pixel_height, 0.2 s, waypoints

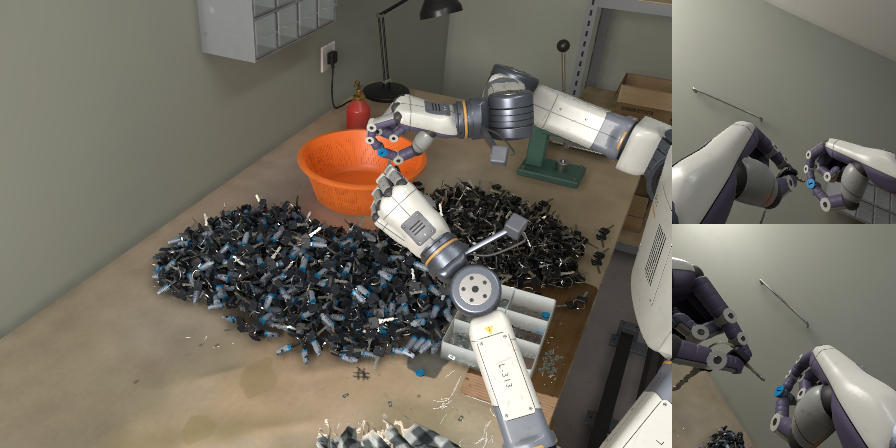R 67 488 983, -70 70 15, -72 -69 -11, 2, tips 18 34 106, 19 57 107, 7 45 63, -10 43 56, -22 42 51. L 90 484 900, -24 -4 97, 68 71 20, 0, tips 16 -38 124, 17 -52 125, 6 -45 63, -10 -43 56, -22 -42 50. Base. Camera 908, 0 54 84, 100 -1 0

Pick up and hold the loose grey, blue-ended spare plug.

R374151420500500500498t501506497i501495498m500500500r501500500l501499501 L392173424t505475489i504526486m500500500r500501500l500500500
